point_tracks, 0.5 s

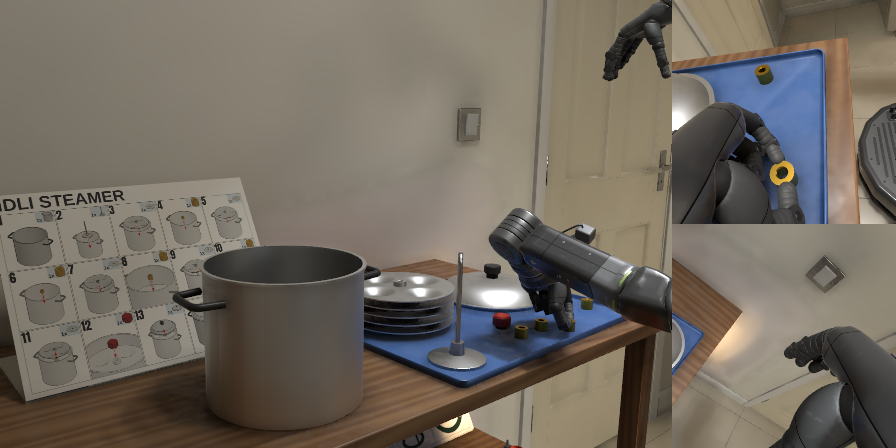R 600 -301 1331, 0 98 18, -64 -14 76, 96, tips 15 -12 123, 21 106 124, 4 106 125, -13 107 122, -28 104 102. L 414 184 1180, 31 95 2, -43 16 -89, 8, tips 17 -31 106, 18 -63 108, 6 -45 63, -10 -43 56, -22 -41 51. Base. Camera 403, 0 -98 -18
0: (640.2, 9.7, 1.309)
1: (664.6, 71.3, 1.287)
2: (607.7, 73.1, 1.375)
3: (0.015, -0.012, 0.123)
4: (0.021, 0.106, 0.124)
5: (0.004, 0.106, 0.125)
6: (-0.013, 0.107, 0.122)
7: (-0.028, 0.104, 0.102)
10: (548.0, 262.5, 1.177)
11: (567.2, 329.2, 1.168)
12: (569.1, 324.5, 1.193)
13: (0.017, -0.031, 0.106)
14: (0.018, -0.063, 0.108)
15: (0.006, -0.045, 0.063)
16: (-0.010, -0.043, 0.056)
17: (-0.022, -0.041, 0.051)
base: (0.000, 0.000, 0.000)

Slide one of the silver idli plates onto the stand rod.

0: (640.2, 9.8, 1.309)
1: (664.5, 71.3, 1.287)
2: (607.7, 73.2, 1.375)
10: (548.1, 262.8, 1.178)
11: (567.1, 330.0, 1.165)
12: (569.3, 324.2, 1.196)
13: (0.017, -0.027, 0.106)
14: (0.018, -0.068, 0.108)
